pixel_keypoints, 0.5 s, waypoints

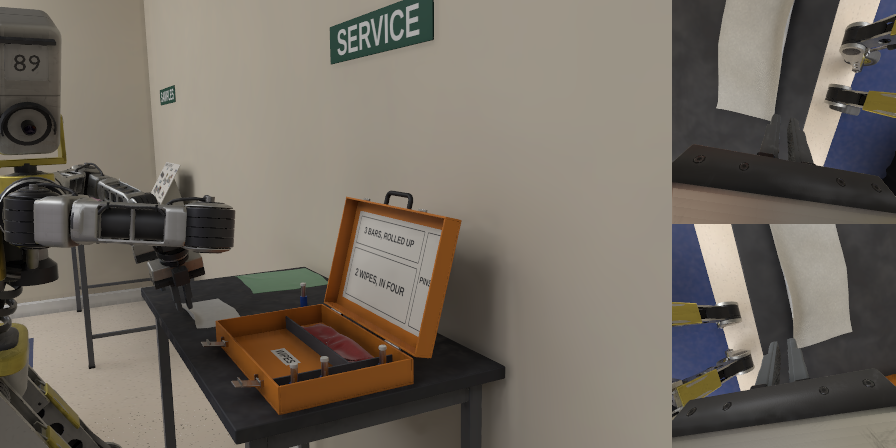R -345 182 1407, 6 88 47, 88 -27 39, 12. L -433 156 1585, 27 96 4, -88 26 -39, 12. Base. Camera 450, -3 -99 -16

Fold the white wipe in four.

R341548506343619503356613505 L322519506326589507341584507 B501500500
